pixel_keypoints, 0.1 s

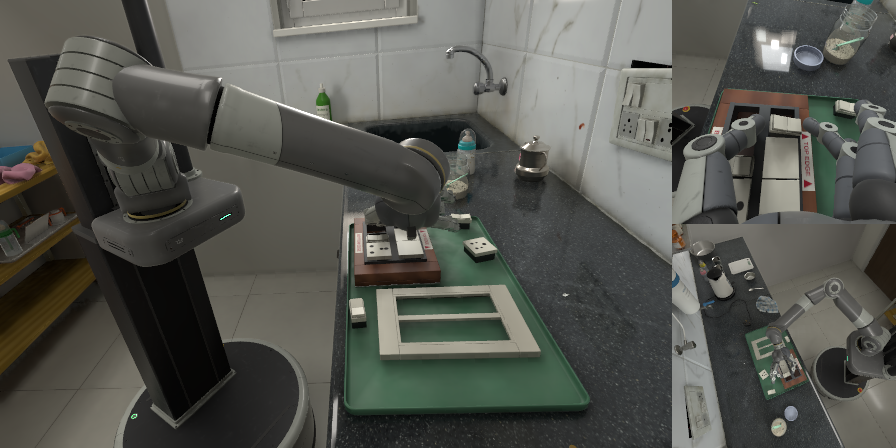R 143 -13 805, 14 19 97, 99 -11 -12, 51, tips 0 -38 175, 30 99 175, 0 37 178, -30 99 174. Base. Camera 444, -9 -88 -46

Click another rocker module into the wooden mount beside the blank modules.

R569453487552479488582474489t500504501i500525482m500494499r500526482 B500500500
